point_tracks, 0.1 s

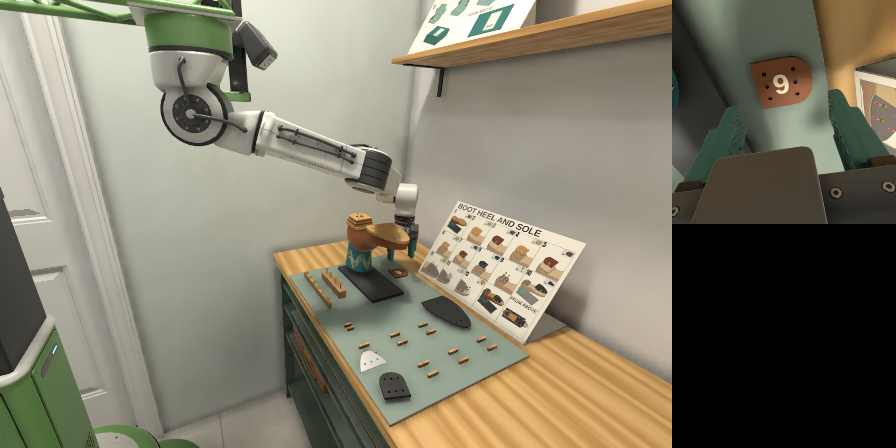R 234 113 1100, -1 94 34, 94 -10 32, 74. Base. Camera 1365, 2 -94 -35
0: (403.0, 223.2, 1.059)
1: (388.4, 256.3, 1.085)
2: (411.2, 252.7, 1.115)
base: (0.000, 0.000, 0.000)

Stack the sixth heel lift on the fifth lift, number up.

0: (402.8, 224.8, 1.061)
1: (388.3, 257.8, 1.087)
2: (411.0, 254.2, 1.117)
